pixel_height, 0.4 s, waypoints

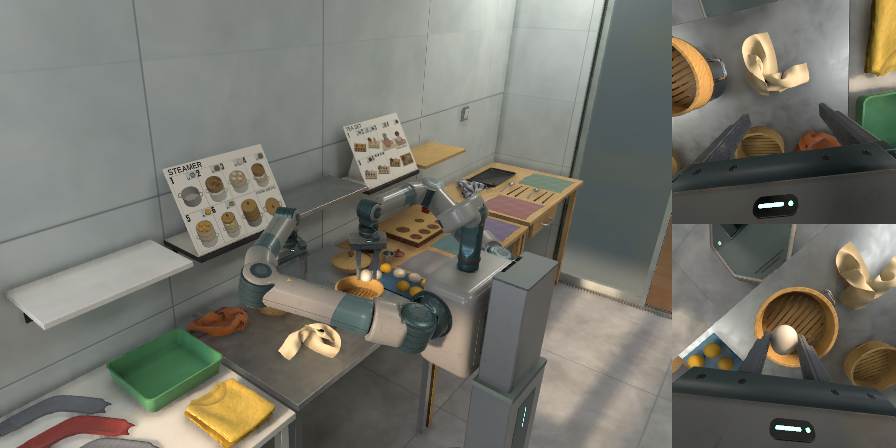R 124 942 1678, 0 100 0, -100 0 -9, 47. L -150 920 1544, 0 100 0, -67 0 -74, 128. Base. Camera 1126, 1 40 92, 100 -1 0

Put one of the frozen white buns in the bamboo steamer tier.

R360286167500500501499 L287287205500500500500 B500500500
